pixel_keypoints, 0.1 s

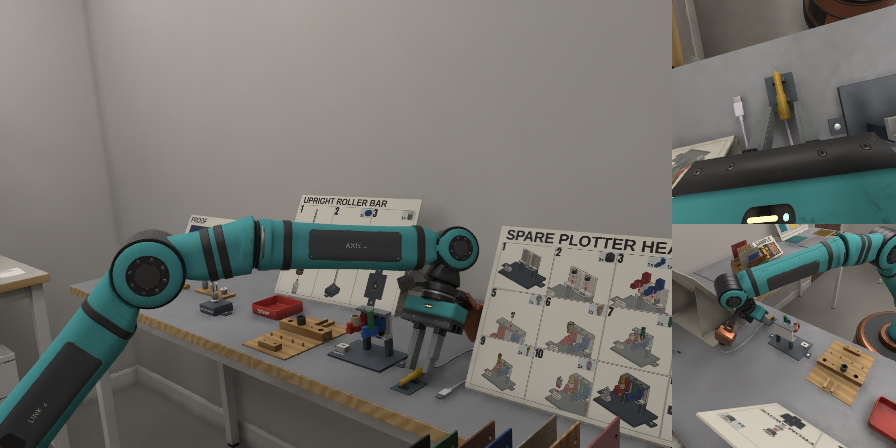R 154 259 1091, -29 94 -19, -70 -8 71, 28. Camera 491, -8 -98 -18

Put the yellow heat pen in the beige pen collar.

R599622501594721501573711501
